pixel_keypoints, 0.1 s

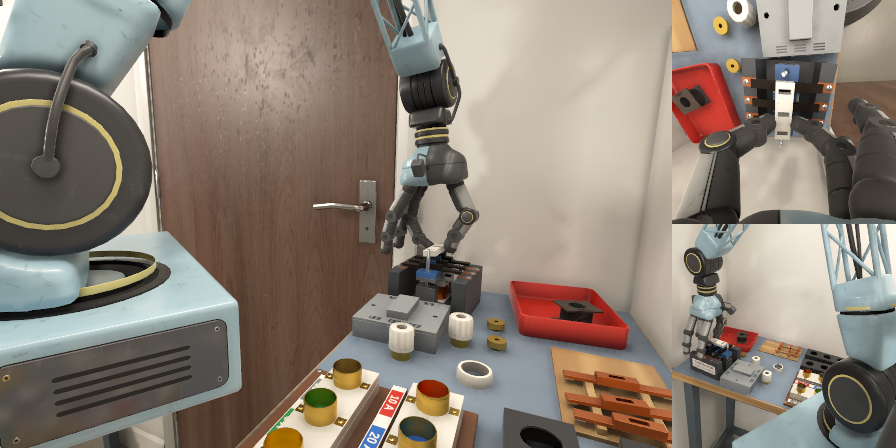R 189 33 686, 9 99 11, -84 2 55, 16, tips 0 -22 175, 30 92 177, 0 17 178, -30 92 177. Camera 264, 0 -99 -17

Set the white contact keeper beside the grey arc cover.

R604425488607523505596522492t500523490i500501500m500465481r500501499
